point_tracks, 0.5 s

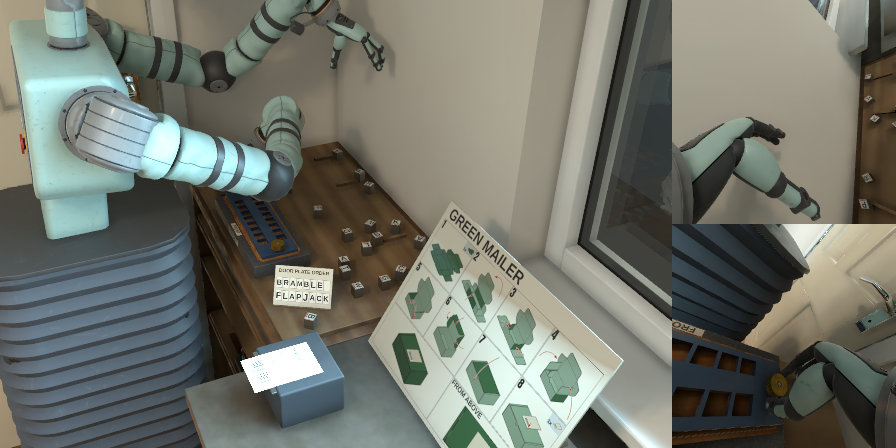R -209 -81 1709, 0 84 55, -99 -10 14, 18, tips 10 19 104, 12 63 105, 6 37 53. L 43 -337 1610, 12 72 69, -97 -5 22, 81, tips 12 10 103, 20 -89 104, 5 -89 105. Base. Camera 933, 0 -84 -55
0: (238.7, 139.1, 1.644)
1: (250.4, 187.8, 1.707)
2: (233.9, 186.3, 1.712)
3: (0.010, 0.019, 0.104)
4: (0.012, 0.063, 0.105)
5: (0.006, 0.037, 0.053)
10: (349.5, 12.3, 1.527)
11: (332.2, 63.6, 1.621)
12: (378.8, 63.9, 1.599)
13: (0.012, 0.010, 0.103)
14: (0.020, -0.089, 0.104)
15: (0.005, -0.089, 0.105)
base: (0.000, 0.000, 0.000)

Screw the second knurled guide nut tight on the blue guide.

0: (238.4, 139.5, 1.643)
1: (250.4, 187.9, 1.706)
2: (233.6, 187.0, 1.710)
3: (0.011, 0.017, 0.104)
4: (0.014, 0.060, 0.105)
5: (0.006, 0.036, 0.056)
10: (349.3, 12.3, 1.525)
11: (332.0, 63.6, 1.619)
12: (378.7, 63.9, 1.597)
13: (0.012, 0.010, 0.104)
15: (0.005, -0.090, 0.105)
